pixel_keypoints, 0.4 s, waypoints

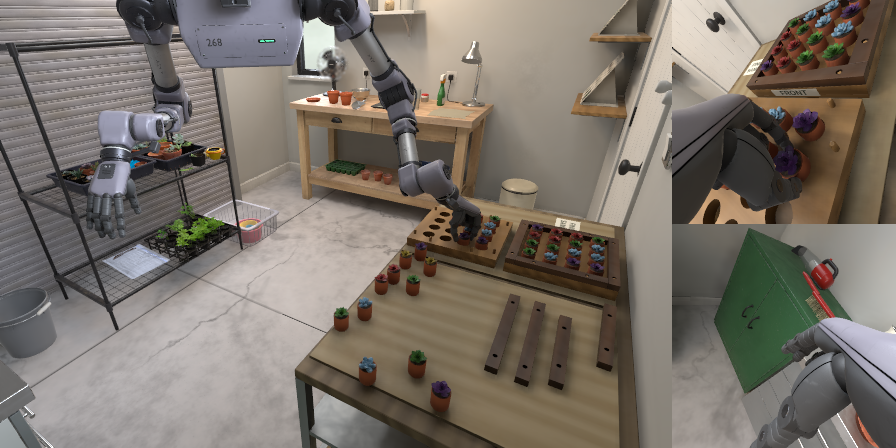R -491 -8 916, 2 88 47, 5 47 -88, 96, tips 15 -12 123, 26 105 124, 5 106 125, -16 106 122, -40 102 103. L 371 36 1133, 3 88 47, -95 17 -26, 17, tips 14 -25 124, 22 -68 126, 5 -45 62, -12 -43 56, -28 -41 51. Base. Camera 622, -2 -89 -46

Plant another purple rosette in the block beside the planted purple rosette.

R278422500 L632455495619514494633510496t501507500i501492500m500501505r500502504l500502504
